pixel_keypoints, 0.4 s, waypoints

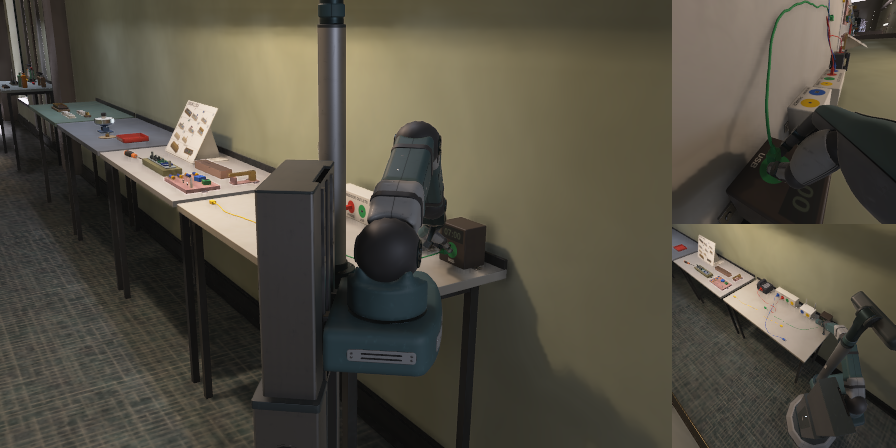R 313 69 1940, 65 58 49, -53 -12 84, 4, tips 16 34 124, 16 60 126, 7 45 63. Base. Camera 683, 0 -96 -29

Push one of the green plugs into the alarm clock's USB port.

R587497502613534503610534500t503533484i507465481m500500500 B500500500
